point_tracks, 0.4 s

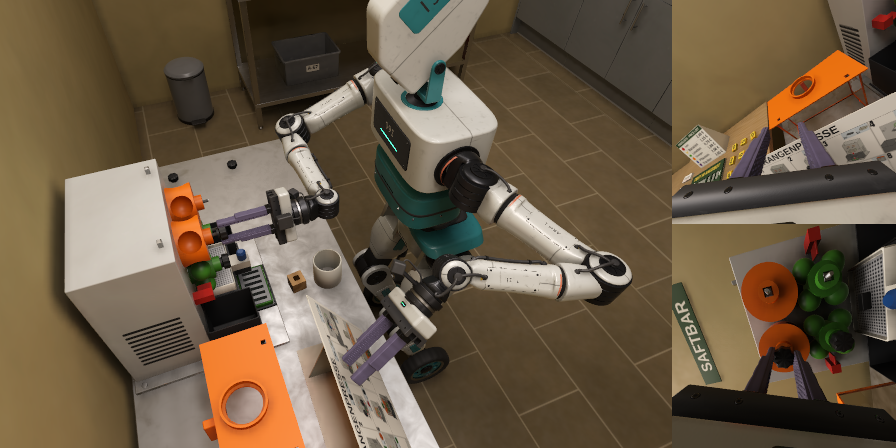R -263 18 1087, -93 26 -24, 13 88 46, 33. L 35 273 880, -71 71 4, -24 -29 92, 52. Base. Camera 1190, 0 -66 -75
0: (272.4, 217.2, 1.116)
1: (220.5, 220.5, 1.074)
2: (225.9, 240.3, 1.099)
10: (398.3, 322.3, 0.875)
11: (348.5, 355.6, 0.913)
12: (359.1, 377.7, 0.846)
base: (0.000, 0.000, 0.000)

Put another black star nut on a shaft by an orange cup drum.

0: (270.6, 217.6, 1.115)
1: (220.2, 227.3, 1.081)
2: (222.3, 234.7, 1.090)
10: (398.2, 322.3, 0.875)
11: (348.3, 355.7, 0.913)
12: (358.9, 377.7, 0.847)
